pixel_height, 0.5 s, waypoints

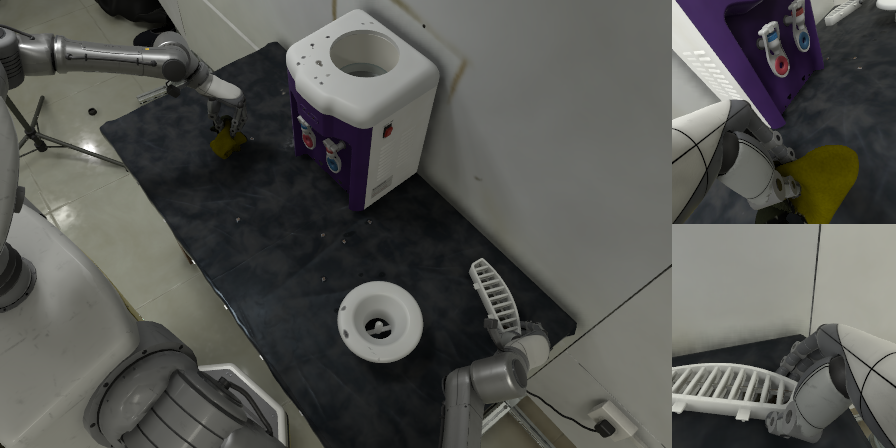R 389 1059 381, -7 82 57, 99 0 11, 39, tips 14 22 134, 25 78 135, 6 75 135, -11 72 132. L -255 983 878, -3 98 -18, -100 -4 -7, 9, tips 15 -30 135, 26 -54 136, 10 -56 137, -11 -53 133. Base. Camera 1088, 1 85 52, 100 -1 0

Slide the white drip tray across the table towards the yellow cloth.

R484307029500480499485t501514497i499490498m500496499r500499499 L232143109487480504491t506457483i493522489m495515492r500501499 B500500500
